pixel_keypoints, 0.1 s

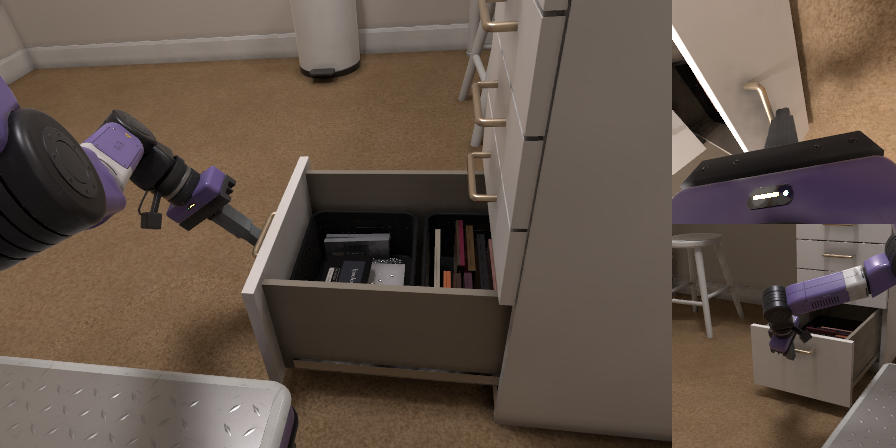R -136 23 841, 67 53 52, -74 42 52, 0. Camera 731, -11 -78 -62

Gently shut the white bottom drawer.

R366461499427514498418523501
